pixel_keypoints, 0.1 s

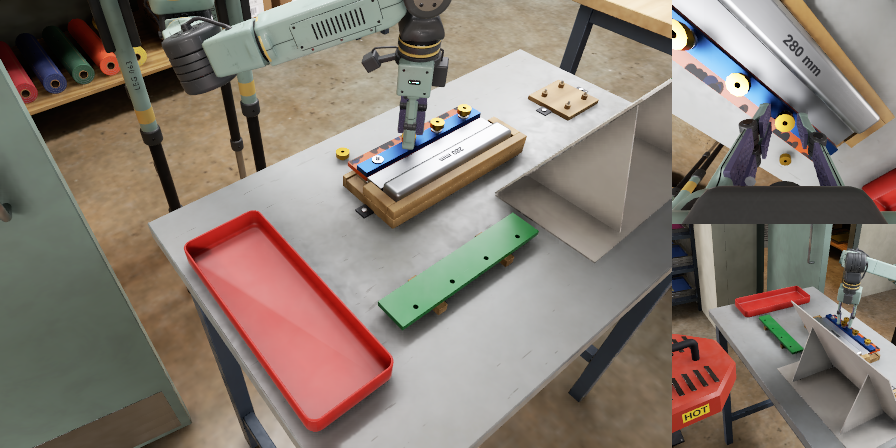R 128 -159 878, 2 69 72, -19 71 -67, 33. Base. Camera 603, -1 -69 -73

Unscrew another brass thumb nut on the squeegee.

R578267499574347501570377497 B500500500
